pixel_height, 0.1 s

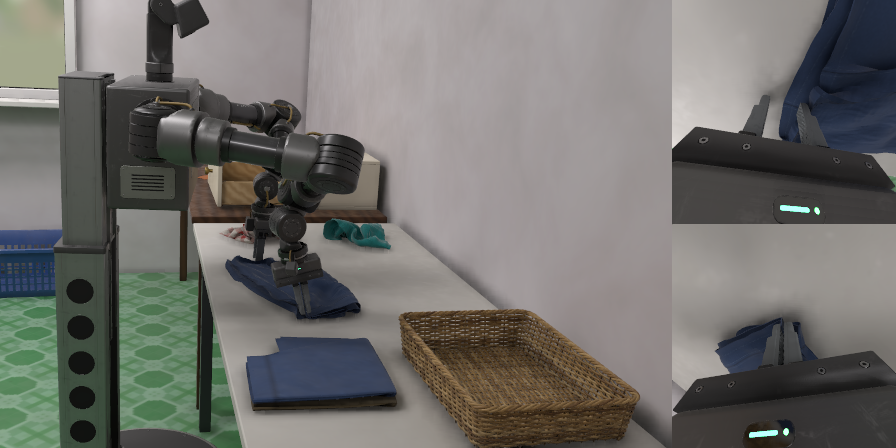R -35 636 1707, 24 97 5, -95 24 -21, 3. L -186 648 2136, -7 100 -2, 23 -1 -97, 39. Base. Camera 666, 1 24 97, 100 -6 0

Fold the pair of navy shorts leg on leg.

R304307029500500500501 L257257015499500499501 B500500500
